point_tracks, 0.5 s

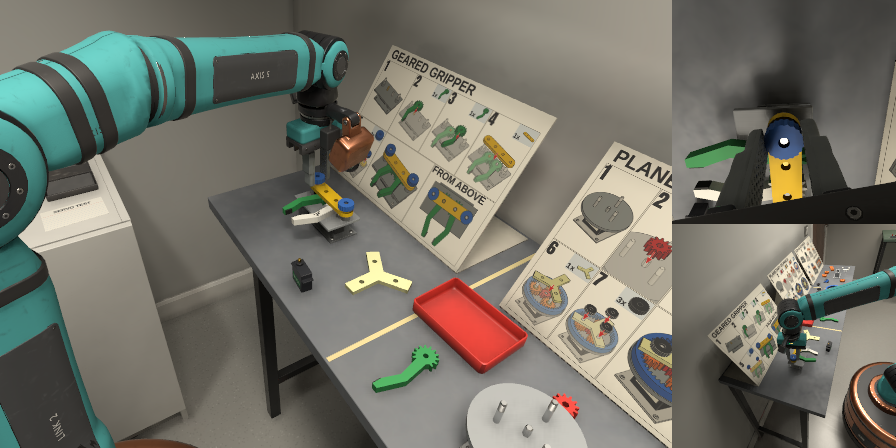R -36 -94 912, -3 79 61, 73 -40 55, 28. Camera 568, 3 -79 -61
0: (316.7, 117.3, 0.839)
1: (306.9, 178.9, 0.899)
2: (325.7, 170.5, 0.926)

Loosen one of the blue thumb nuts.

0: (317.5, 116.9, 0.839)
1: (321.3, 179.7, 0.897)
2: (312.7, 169.1, 0.927)
